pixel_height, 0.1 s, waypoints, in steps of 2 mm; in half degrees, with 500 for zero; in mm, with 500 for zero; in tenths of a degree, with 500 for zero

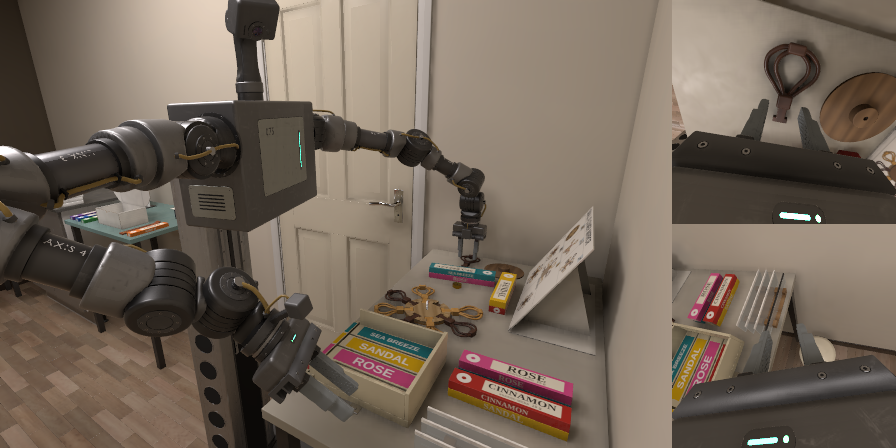R -1 373 405, 76 64 -15, -19 0 -98, 36. L 475 540 1282, 0 100 0, 83 0 -56, 42. Base. Camera 1423, -1 30 95, 100 4 0

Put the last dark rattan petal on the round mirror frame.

R344397525 L466260430 B500500501
